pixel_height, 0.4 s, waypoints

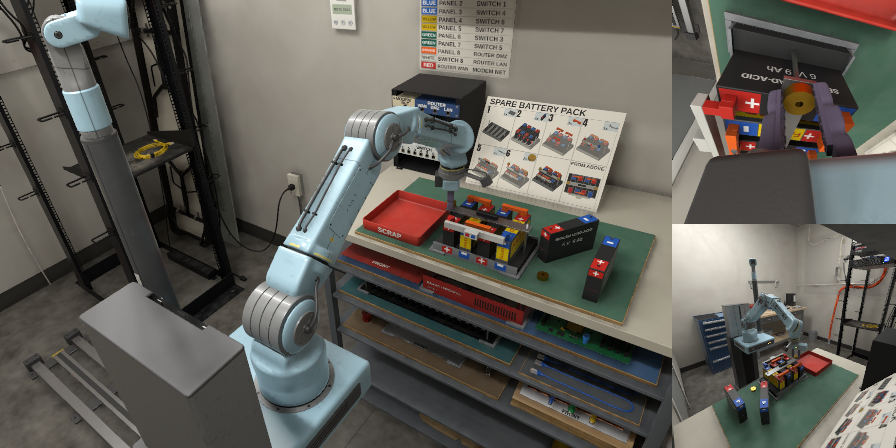R 253 703 1146, 0 100 0, 23 0 97, 25. Base. Camera 836, -5 54 84, 100 9 0

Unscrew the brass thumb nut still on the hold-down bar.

R452203134500455500475 B500500500
